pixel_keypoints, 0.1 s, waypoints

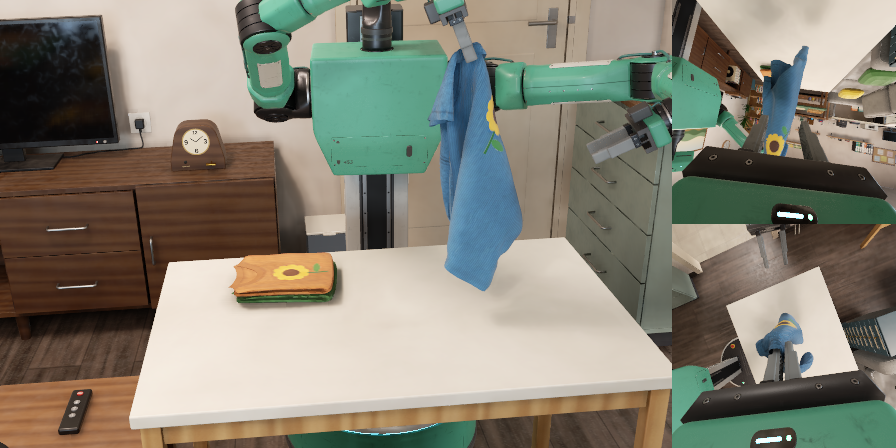R 240 -305 1443, 40 86 32, -12 40 -91, 4. L 482 -134 1483, -86 41 30, -13 40 -91, 46. Base. Camera 1586, -3 -92 -39

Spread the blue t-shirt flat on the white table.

R607154501632245502630251499 L820348504761400502754383502 B501499500
